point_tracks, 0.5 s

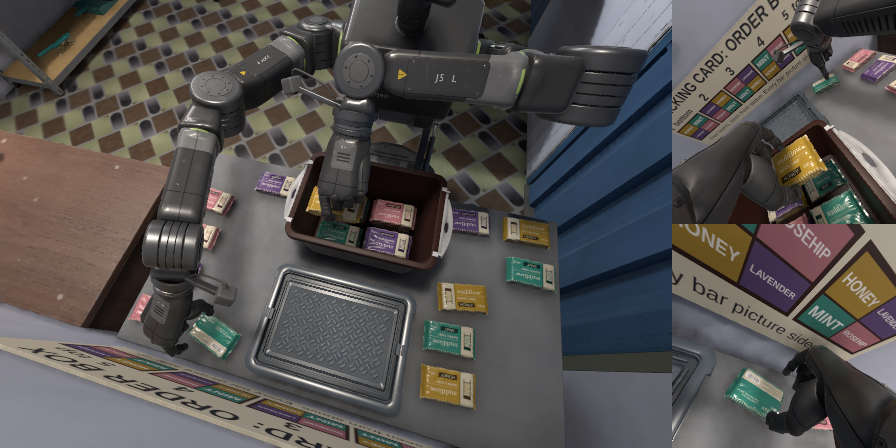R -269 202 575, 4 42 91, -52 78 -34, 38, tips 15 10 124, 15 83 126, 6 43 74, -10 40 66, -22 39 60. L 1 -42 555, 4 42 90, 27 -88 40, 34, tips 16 -13 124, 15 -80 125, 7 -45 62, -10 -43 55, -22 -42 51. Base. Camera 666, -4 -42 -90
0: (159.0, 320.2, 0.467)
1: (204.8, 314.8, 0.586)
2: (184.0, 342.3, 0.565)
3: (0.015, 0.010, 0.124)
4: (0.015, 0.083, 0.126)
5: (0.006, 0.043, 0.074)
6: (-0.010, 0.040, 0.066)
7: (-0.022, 0.039, 0.060)
10: (332.0, 160.5, 0.446)
11: (339.2, 188.1, 0.566)
12: (331.4, 213.0, 0.544)
13: (0.016, -0.013, 0.124)
14: (0.015, -0.080, 0.125)
15: (0.007, -0.045, 0.062)
16: (-0.010, -0.043, 0.055)
17: (-0.022, -0.042, 0.051)
base: (0.000, 0.000, 0.000)

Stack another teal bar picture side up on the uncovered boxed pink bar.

0: (168.8, 319.5, 0.490)
1: (212.3, 313.5, 0.610)
2: (190.0, 342.8, 0.587)
3: (0.016, 0.006, 0.124)
4: (0.015, 0.088, 0.126)
7: (-0.021, 0.039, 0.060)
10: (332.9, 177.8, 0.490)
11: (339.1, 203.4, 0.607)
12: (333.8, 220.4, 0.591)
13: (0.018, -0.041, 0.119)
14: (0.018, -0.053, 0.120)
15: (0.007, -0.044, 0.063)
16: (-0.011, -0.044, 0.055)
